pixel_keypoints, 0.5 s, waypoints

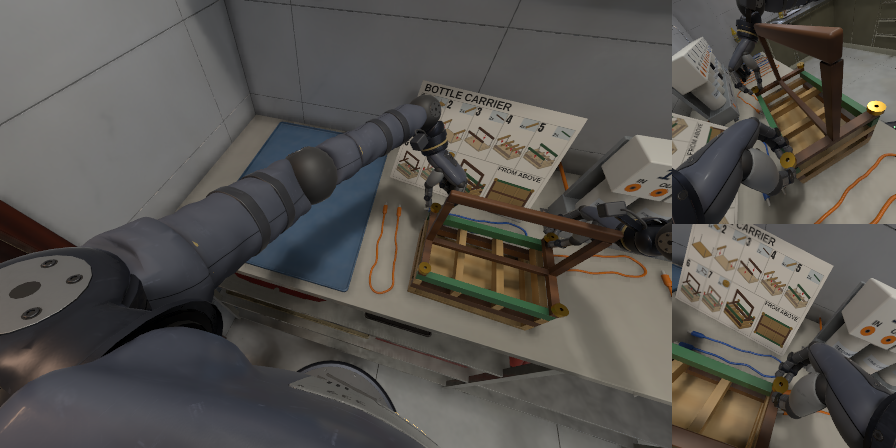R 502 30 596, -25 46 85, 40 -75 52, 19, tips 14 29 125, 24 62 126, 6 63 125, -10 42 56, -22 42 51. L 253 -47 649, -12 75 65, -90 -36 25, 19, tips 15 -30 124, 24 -64 126, 7 -63 125, -10 -43 56, -22 -42 51. Base. Head 25 55. Camera 643, 0 -57 -82

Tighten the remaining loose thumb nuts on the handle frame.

R774474509718531494712505506t500495500i500505500m500506500r500499500l501499500 L615406501588469496608473502t500505500i500495499m500495500r500501500l501500500 B500500500 E501499
